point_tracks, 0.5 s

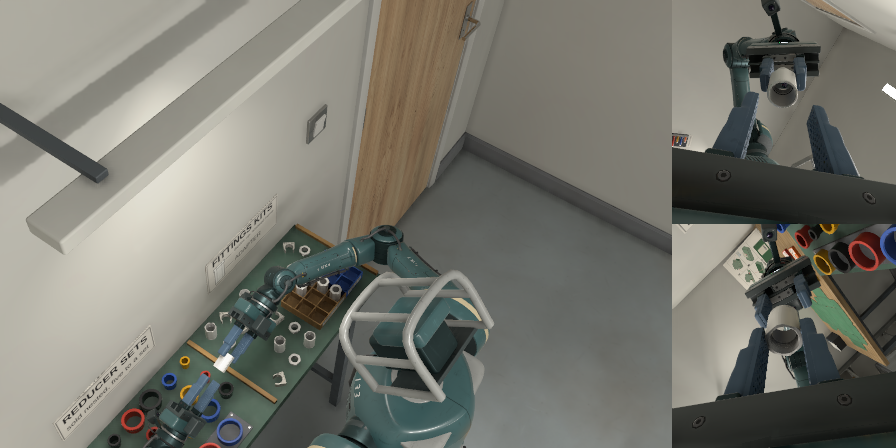R -247 300 1702, -55 80 -23, 49 54 69, 29. L -290 363 1681, 55 -80 24, -29 -46 -84, 44. Base. Camera 1764, 8 -61 -78
0: (257.8, 309.9, 1.730)
1: (221.6, 348.6, 1.685)
2: (234.1, 357.4, 1.719)
10: (175.7, 427.8, 1.652)
11: (201.4, 378.4, 1.654)
12: (213.7, 386.2, 1.708)
base: (0.000, 0.000, 0.000)

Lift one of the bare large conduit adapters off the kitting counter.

0: (247.8, 324.7, 1.718)
1: (211.8, 364.6, 1.675)
2: (223.4, 372.2, 1.706)
10: (175.8, 427.7, 1.652)
11: (203.4, 379.6, 1.662)
12: (211.9, 384.9, 1.699)
